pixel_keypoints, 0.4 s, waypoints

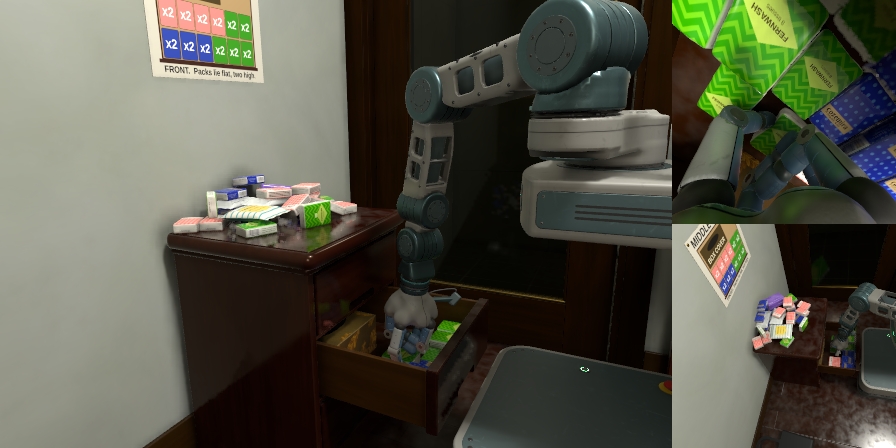R 150 286 1013, -7 95 32, -56 23 -80, 37, tips 0 -28 158, -23 0 97, 0 29 158, 15 0 129. Base. Camera 793, -4 -97 -23

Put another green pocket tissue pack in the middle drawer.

R574621500575682508560707491t500487500i499500501m500509500r503500497 B500500500
